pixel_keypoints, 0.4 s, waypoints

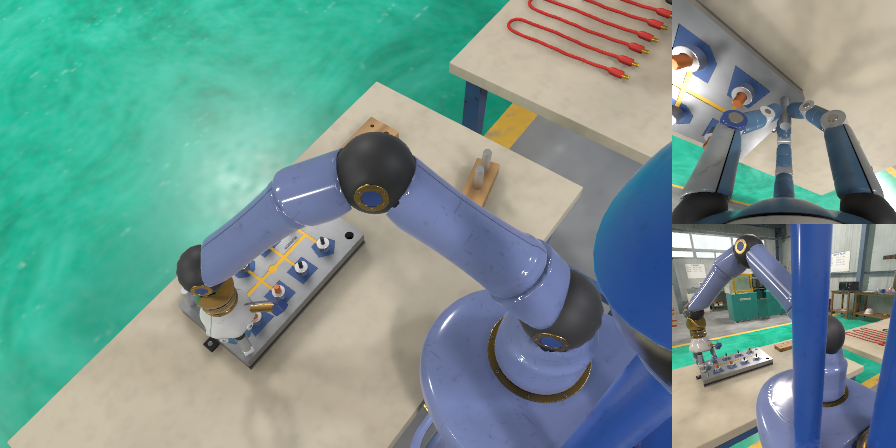R -169 204 1129, 10 54 83, -49 76 -43, 8, tips 0 -11 146, 11 6 146, -11 6 146. Base. Camera 1965, -10 -54 -84

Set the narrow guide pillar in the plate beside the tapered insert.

R389625502411656502401679500t500496500i501501500m497502501
